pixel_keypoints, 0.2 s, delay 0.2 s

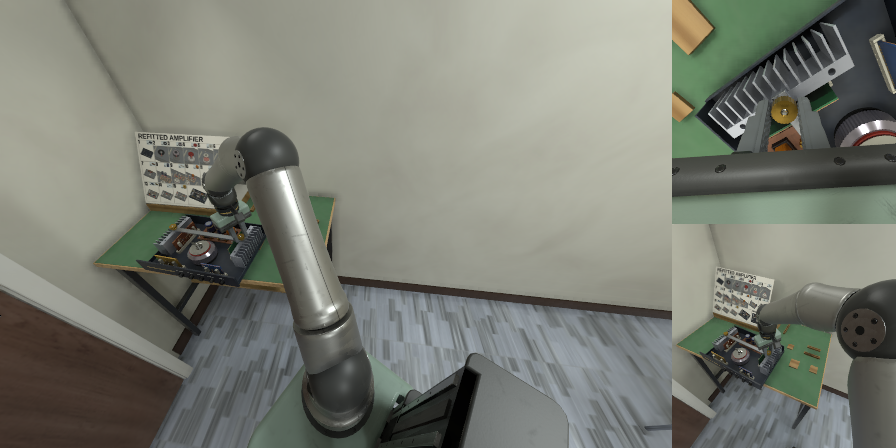R -341 42 798, 0 72 70, -65 53 -55, 26. Camera 688, 0 -71 -70

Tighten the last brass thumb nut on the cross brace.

R393477500407513492401518509
